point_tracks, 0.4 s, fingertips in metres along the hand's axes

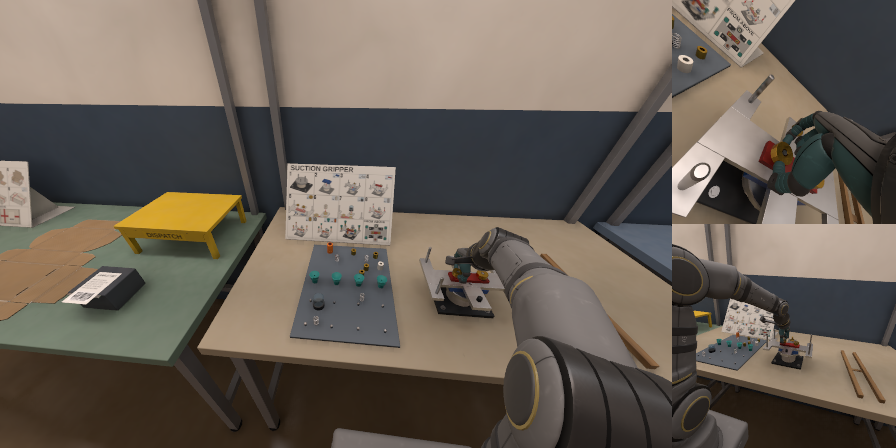R 337 140 622, 0 82 57, 28 -54 79, 13, tips 11 22 91, 16 56 92, 6 37 53. Base. Camera 563, 0 -82 -57
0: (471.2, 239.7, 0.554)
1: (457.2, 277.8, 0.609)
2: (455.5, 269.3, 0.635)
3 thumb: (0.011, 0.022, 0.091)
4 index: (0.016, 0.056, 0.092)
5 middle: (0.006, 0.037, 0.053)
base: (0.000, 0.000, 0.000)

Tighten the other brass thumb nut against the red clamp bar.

0: (471.1, 239.9, 0.555)
1: (457.3, 278.9, 0.607)
2: (455.2, 268.6, 0.638)
3 thumb: (0.010, 0.016, 0.092)
4 index: (0.015, 0.062, 0.093)
5 middle: (0.006, 0.038, 0.053)
